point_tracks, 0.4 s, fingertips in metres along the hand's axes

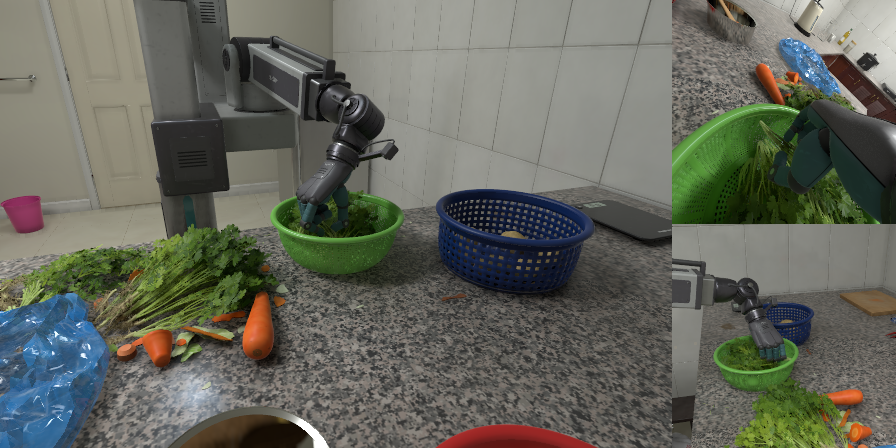R -18 22 716, 6 94 33, -78 25 -58, 3, tips 18 30 104, 18 62 104, 7 33 78, -8 30 71, -17 31 63. Camera 375, 0 -92 -39
0: (320.8, 170.7, 0.677)
1: (330.2, 233.5, 0.723)
2: (320.2, 236.9, 0.709)
3 thumb: (0.018, 0.030, 0.104)
4 index: (0.018, 0.062, 0.104)
5 middle: (0.007, 0.033, 0.078)
6 ring: (-0.008, 0.030, 0.071)
7 little: (-0.017, 0.031, 0.063)

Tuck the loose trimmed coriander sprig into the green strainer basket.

0: (320.8, 171.4, 0.678)
1: (330.6, 234.1, 0.724)
2: (319.9, 237.7, 0.710)
3 thumb: (0.018, 0.028, 0.104)
4 index: (0.019, 0.063, 0.105)
5 middle: (0.007, 0.032, 0.077)
6 ring: (-0.008, 0.031, 0.070)
7 little: (-0.017, 0.031, 0.062)
